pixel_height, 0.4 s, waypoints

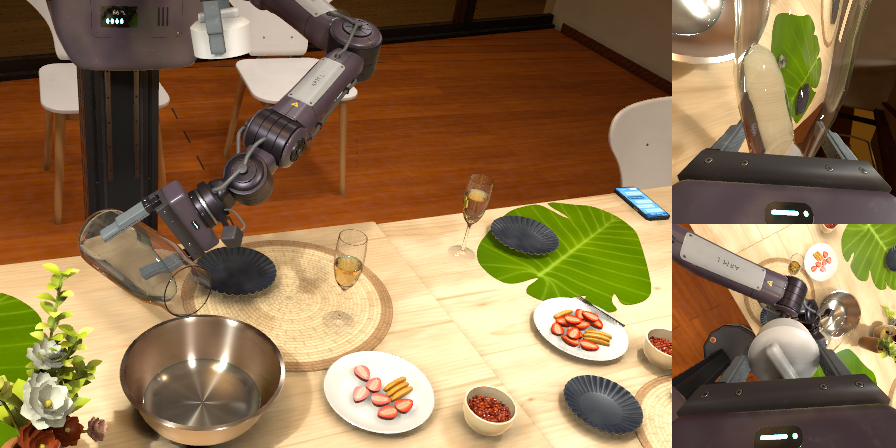R -117 380 1062, 21 97 -12, 0 -12 -99, 84. L -217 671 904, -77 52 -36, -49 -85 -20, 94. Camera 813, 7 54 84, 99 -13 0

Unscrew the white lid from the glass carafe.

R221037434500500500486 L130250153507500507486
